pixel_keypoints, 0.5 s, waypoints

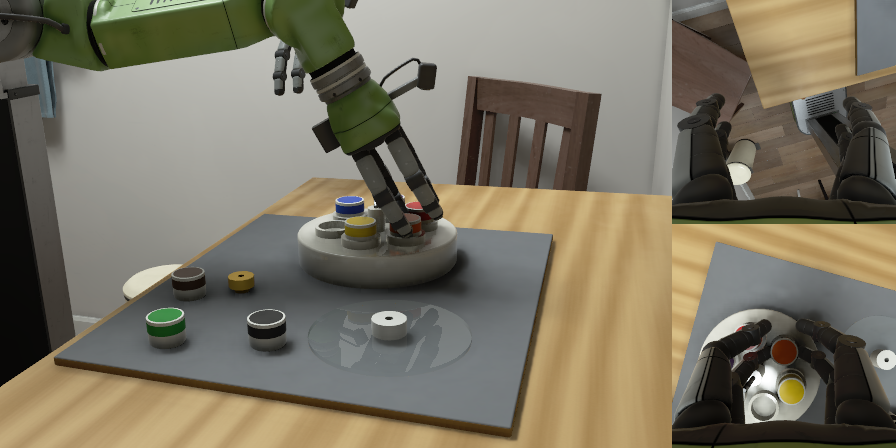R 87 -15 804, 50 83 24, -4 30 -95, 26, tips 18 -21 147, 18 21 146, -18 23 147, -18 -22 147. L -30 -224 1188, 10 98 16, -58 18 -80, 126, tips 18 74 147, 18 -74 147, -18 -74 147, -18 74 147. Base. Camera 311, -3 -95 -30

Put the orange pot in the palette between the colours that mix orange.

R525338501576468511580493490t500491500i500509500m500501497r500498499 L473177500452293500506289500 B500500500
